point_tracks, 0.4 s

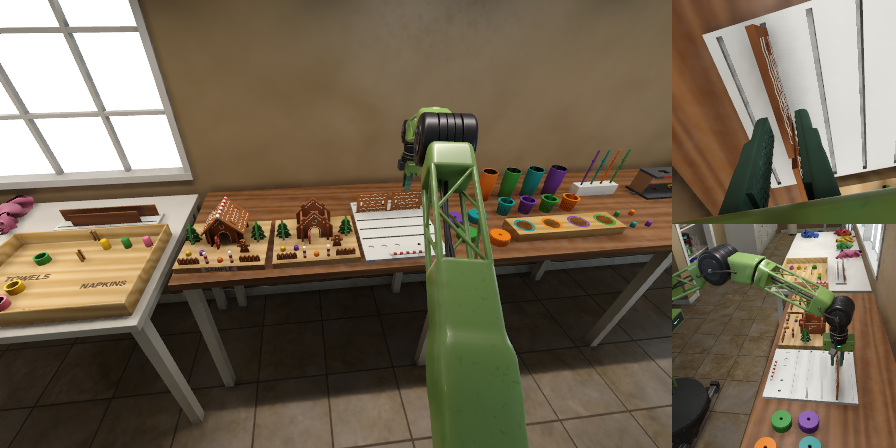R 292 -147 1283, 0 80 59, 11 59 -80, 22. Base. Camera 757, 0 -80 -60
0: (409.1, 161.4, 1.212)
1: (403.5, 185.4, 1.300)
2: (406.3, 190.4, 1.266)
base: (0.000, 0.000, 0.000)

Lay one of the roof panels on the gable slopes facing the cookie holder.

0: (411.7, 162.2, 1.221)
1: (405.9, 186.0, 1.309)
2: (408.8, 191.0, 1.276)
